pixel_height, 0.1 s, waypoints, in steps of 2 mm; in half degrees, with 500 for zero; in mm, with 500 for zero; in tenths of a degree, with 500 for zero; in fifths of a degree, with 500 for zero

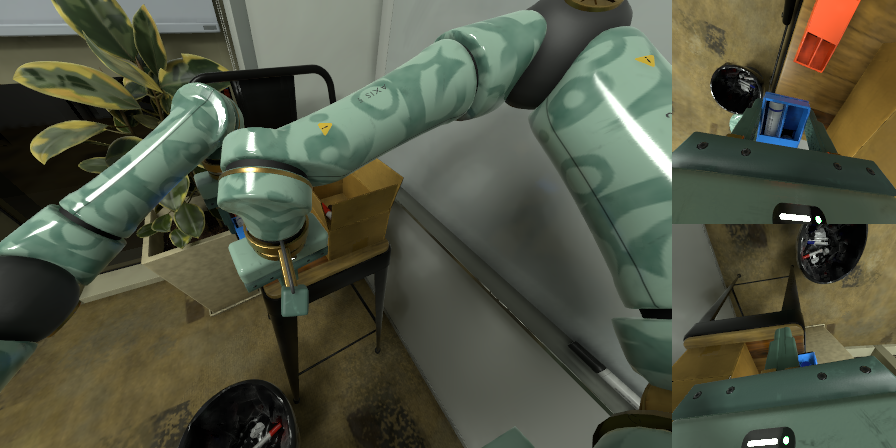R -76 314 198, -7 99 12, -84 0 -54, 0. L -187 319 350, -2 100 3, 84 0 54, 55. Base. Head -21 43. Camera 1204, 0 68 73, 100 0 0

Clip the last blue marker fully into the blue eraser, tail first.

R281270446499500499500 L247220443500500500489 B500500500 E503500
